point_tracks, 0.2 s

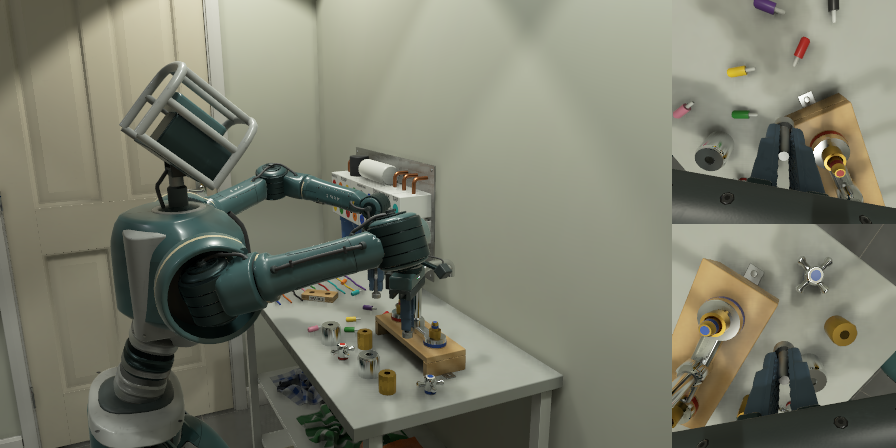R 155 214 1286, 3 97 23, -40 22 -89, 11. L 103 158 1527, 3 97 24, 96 4 -28, 11. Base. Camera 1444, -3 -97 -24
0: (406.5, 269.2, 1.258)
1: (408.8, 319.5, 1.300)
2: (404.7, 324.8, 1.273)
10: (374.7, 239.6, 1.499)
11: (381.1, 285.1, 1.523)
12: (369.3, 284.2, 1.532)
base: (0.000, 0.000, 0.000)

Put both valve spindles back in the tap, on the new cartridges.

0: (421.3, 254.2, 1.275)
1: (422.4, 305.2, 1.312)
2: (419.9, 308.4, 1.294)
10: (388.2, 232.4, 1.464)
11: (392.3, 279.0, 1.489)
12: (384.5, 278.2, 1.497)
